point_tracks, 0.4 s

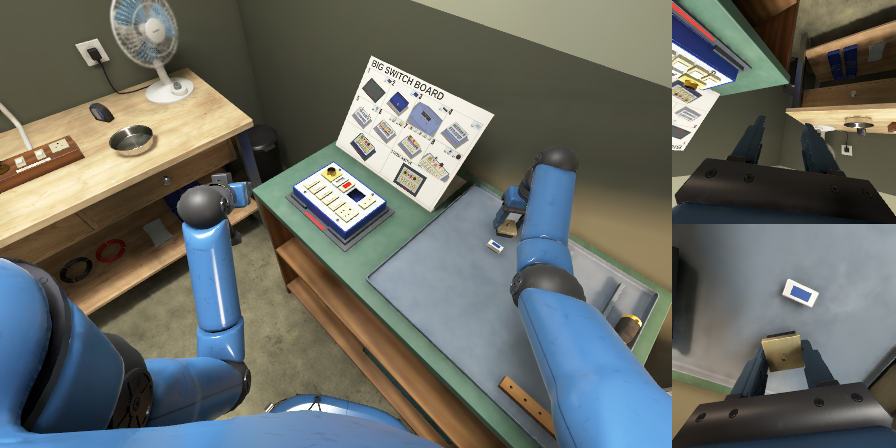R 474 2 829, 0 59 80, -97 -19 14, 47. L -242 -84 729, -7 -25 96, -100 7 -5, 50. Base. Camera 702, 0 -60 -80
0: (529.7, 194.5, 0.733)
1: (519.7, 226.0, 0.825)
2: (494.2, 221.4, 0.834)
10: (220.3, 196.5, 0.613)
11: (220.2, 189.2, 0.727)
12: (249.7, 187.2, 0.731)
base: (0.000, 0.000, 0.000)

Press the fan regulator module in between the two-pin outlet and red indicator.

0: (530.8, 192.8, 0.728)
1: (518.8, 224.3, 0.821)
2: (497.0, 220.4, 0.829)
10: (219.5, 194.7, 0.609)
11: (219.6, 187.6, 0.723)
12: (249.3, 185.7, 0.727)
